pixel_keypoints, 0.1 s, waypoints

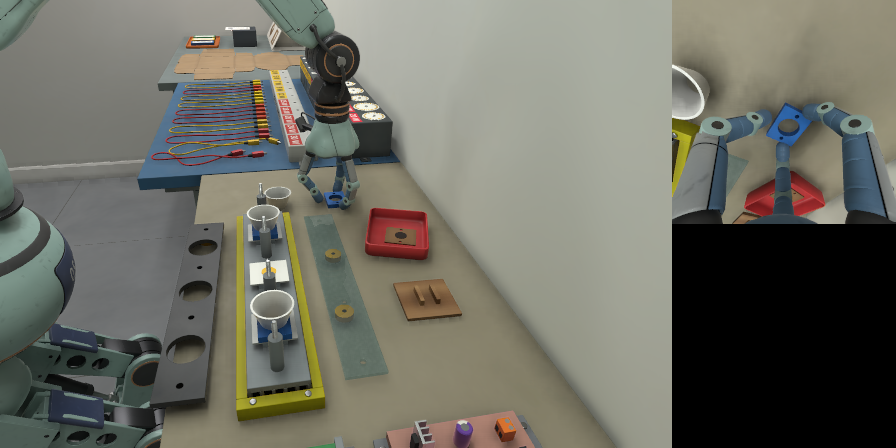R -7 -55 851, 0 85 53, 98 -9 16, 45, tips 0 -25 146, 30 15 147, -30 15 147. Base. Camera 414, 1 -85 -52

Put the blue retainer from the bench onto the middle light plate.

R495365500483457502507454498t500504498i487495496m514494496 B500500500
